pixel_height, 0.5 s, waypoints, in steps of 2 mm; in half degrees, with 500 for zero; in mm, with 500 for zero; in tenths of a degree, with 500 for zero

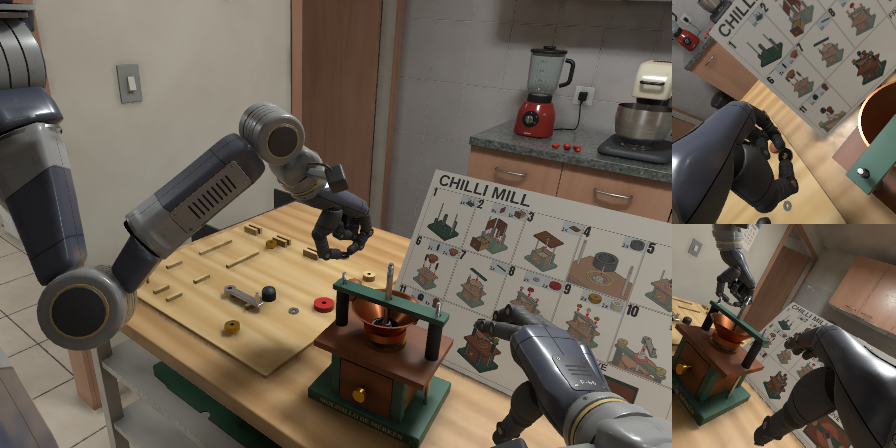R 184 358 416, -17 75 64, 1 -64 77, 96, tips 15 -12 123, 21 106 124, 4 106 125, -13 107 122, -28 104 102. L 23 352 673, 1 100 0, -79 1 -62, 5, tips 17 -32 106, 18 -61 108, 6 -44 64, -10 -42 57, -22 -41 53. Base. Camera 1392, 1 40 92, 100 -3 0

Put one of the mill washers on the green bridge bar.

R495378517500500500500 L343261538500490500495t500497499i500504499m500500500r500500500l500500500 B501500500
